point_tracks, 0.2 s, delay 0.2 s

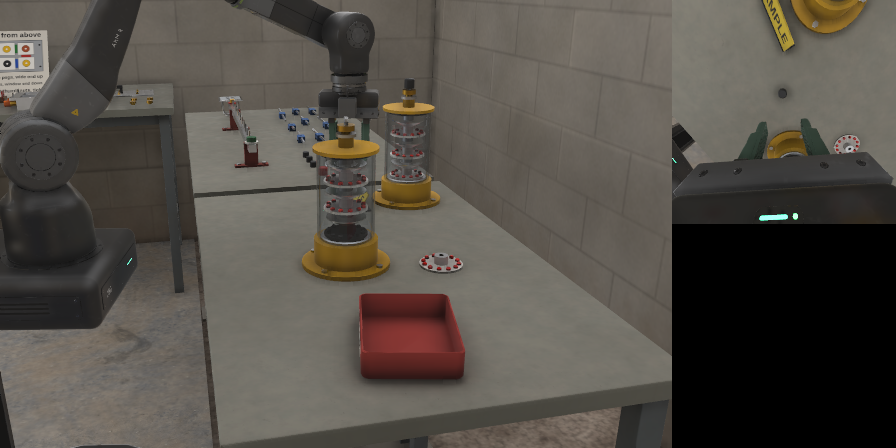R 26 -135 1320, 1 94 34, 99 3 -12, 46. Base. Camera 475, 0 -94 -34
0: (348.3, 90.1, 1.279)
1: (331.3, 152.5, 1.323)
2: (365.6, 153.2, 1.316)
base: (0.000, 0.000, 0.000)

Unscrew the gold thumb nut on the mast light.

0: (347.7, 53.6, 1.188)
1: (329.9, 121.1, 1.238)
2: (365.2, 123.3, 1.218)
